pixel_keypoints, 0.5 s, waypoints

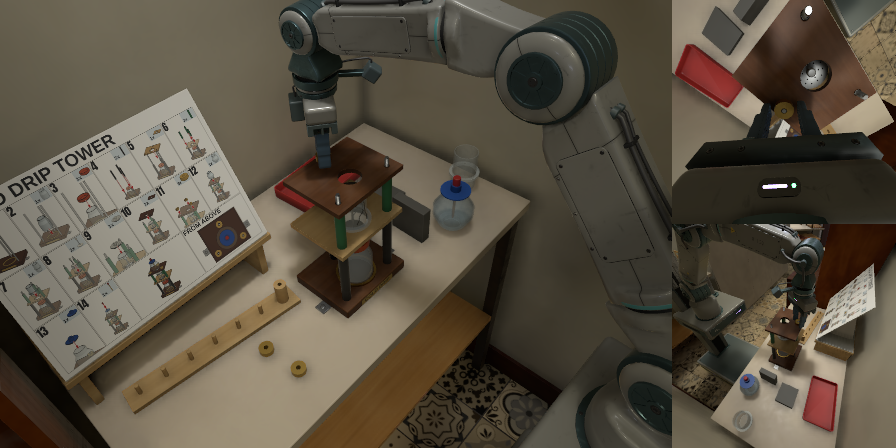R -22 -121 914, 6 71 70, 12 69 -71, 37. Camera 844, -7 -71 -70

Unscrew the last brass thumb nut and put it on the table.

R480300500500384489472402512
